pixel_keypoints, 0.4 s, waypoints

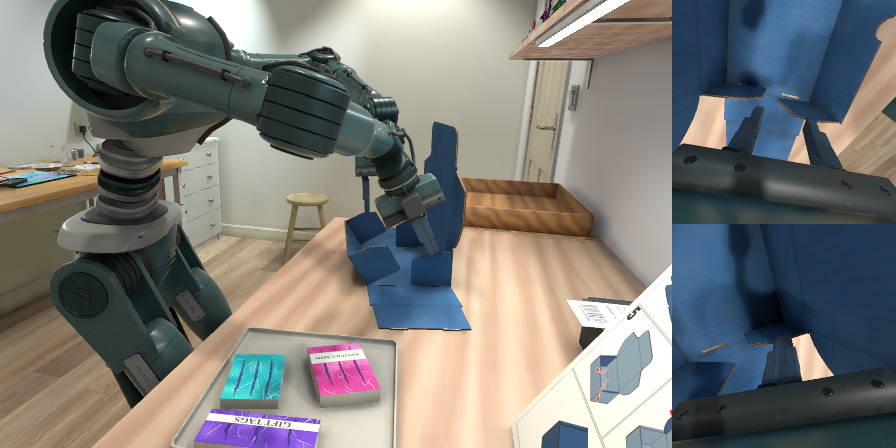R 171 41 818, 45 85 26, 89 -43 -12, 0. L 102 -41 1034, 3 96 27, -100 3 1, 50. Base. Camera 345, 2 -96 -28

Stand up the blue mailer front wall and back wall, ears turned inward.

R567453502588543501598536501 L558410508543489508574487508 B500500500
